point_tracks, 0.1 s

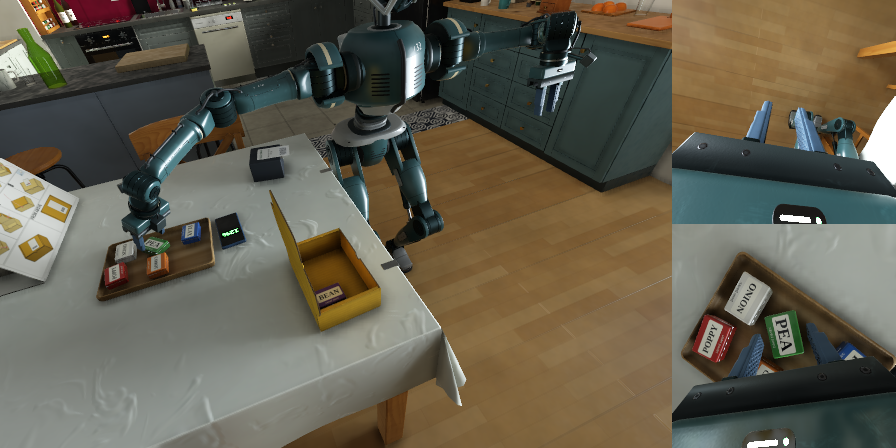R -517 38 915, -32 60 74, 38 -63 68, 61. L 604 -333 951, 15 82 55, -93 31 -20, 33. Base. Camera 1392, -9 -75 -66
0: (145.0, 209.6, 0.826)
1: (138.3, 246.4, 0.887)
2: (160.5, 227.3, 0.942)
10: (552.0, 63.0, 0.886)
11: (535.9, 110.3, 0.946)
12: (550.7, 105.9, 0.957)
base: (0.000, 0.000, 0.000)

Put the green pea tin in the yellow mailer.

0: (148.0, 215.4, 0.840)
1: (141.2, 251.5, 0.901)
2: (162.7, 232.4, 0.956)
10: (552.0, 63.1, 0.886)
11: (535.9, 110.3, 0.946)
12: (550.7, 106.0, 0.957)
